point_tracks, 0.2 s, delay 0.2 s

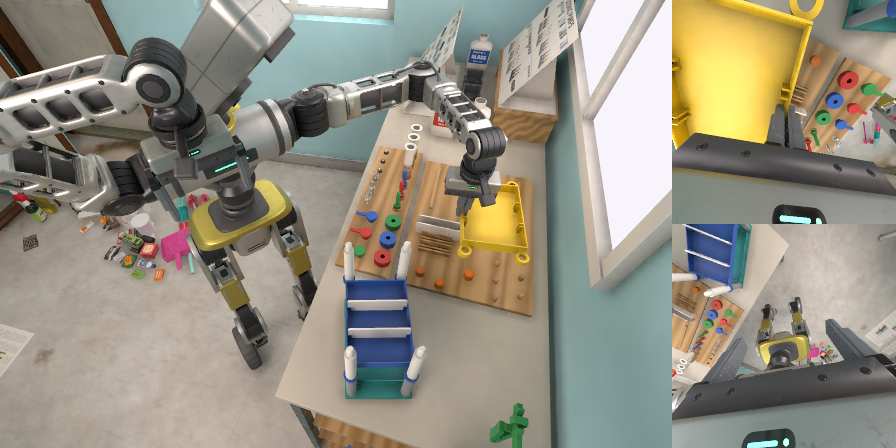R -198 -44 593, 4 62 78, -85 43 -30, 110. L 307 -33 909, 4 61 79, -98 -12 14, 2. Base. Camera 929, -4 -62 -78
0: (183.5, 134.4, 0.499)
1: (248.1, 178.9, 0.613)
2: (170.5, 212.5, 0.574)
10: (473.4, 174.3, 0.814)
11: (456.2, 209.1, 0.910)
12: (465.6, 210.2, 0.907)
base: (0.000, 0.000, 0.000)

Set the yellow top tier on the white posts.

0: (183.2, 134.3, 0.499)
1: (248.0, 178.8, 0.613)
2: (170.3, 212.4, 0.574)
10: (456.2, 179.5, 0.736)
11: (440.0, 217.4, 0.831)
12: (449.4, 218.2, 0.829)
